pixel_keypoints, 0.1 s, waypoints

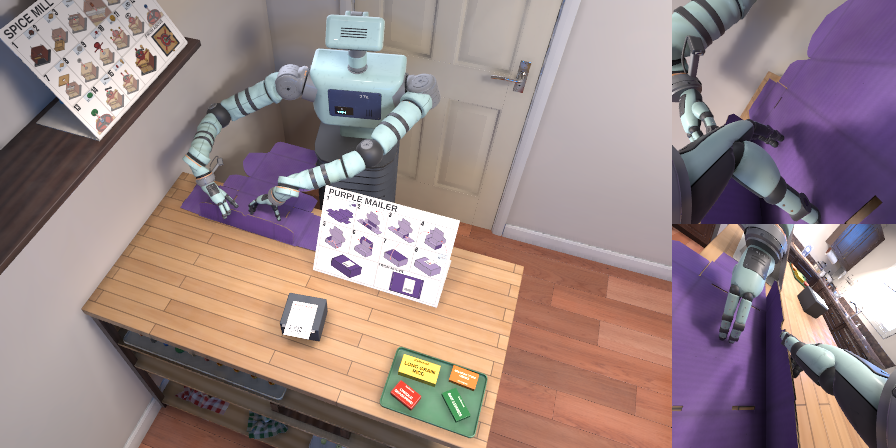R -398 -49 1959, 2 62 79, 54 66 -53, 0, tips 54 80 67, 19 68 88, 4 71 93. L -250 -34 1995, -5 71 70, 93 28 -22, 81, tips 12 11 103, 18 -89 104, 4 -91 105. Base. Camera 2446, -3 -62 -79

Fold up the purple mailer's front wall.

R382438509387470509390474510t500500499i500496499m500500500 L428449503441491504419482503t505496501i499499500m500502502 B500500500
